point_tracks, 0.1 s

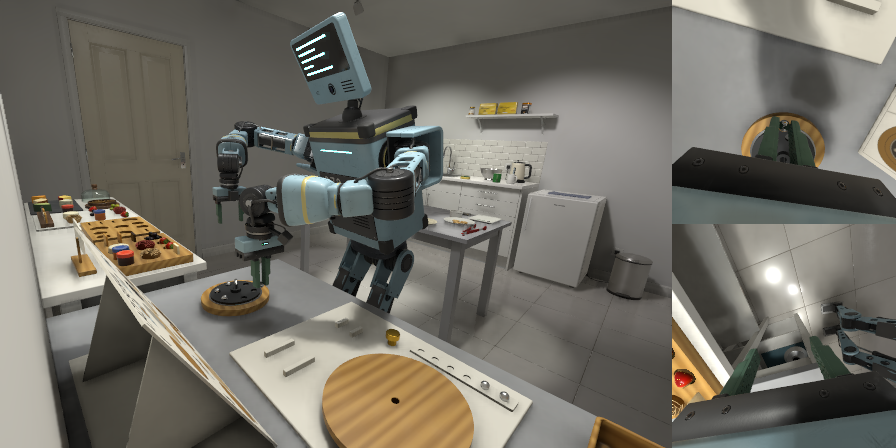R -399 -19 1206, -5 97 25, 77 -12 62, 70. L -190 145 807, -4 97 25, -73 14 -67, 14. Base. Camera 1237, 5 -97 -25
0: (228.7, 186.4, 1.176)
1: (217.8, 219.3, 1.178)
2: (241.1, 216.7, 1.234)
10: (259.0, 234.9, 0.776)
11: (253.8, 282.0, 0.795)
12: (265.9, 278.5, 0.818)
base: (0.000, 0.000, 0.000)

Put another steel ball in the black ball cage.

0: (228.6, 186.5, 1.176)
1: (217.7, 219.4, 1.178)
2: (241.0, 216.8, 1.234)
10: (246.3, 232.0, 0.795)
11: (242.1, 278.0, 0.815)
12: (252.6, 275.1, 0.834)
